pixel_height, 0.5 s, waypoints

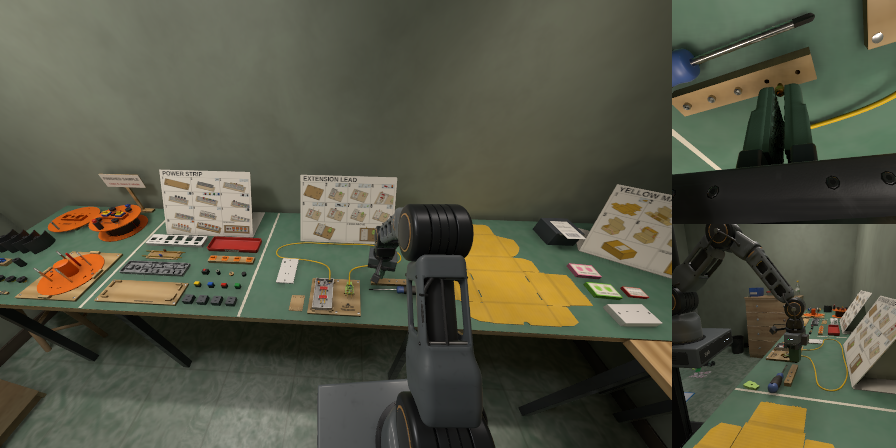R 163 687 514, 0 100 0, -98 0 21, 6. Base. Camera 745, 0 65 76, 100 0 0

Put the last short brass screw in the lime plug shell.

R359280060499591500494 B500500500
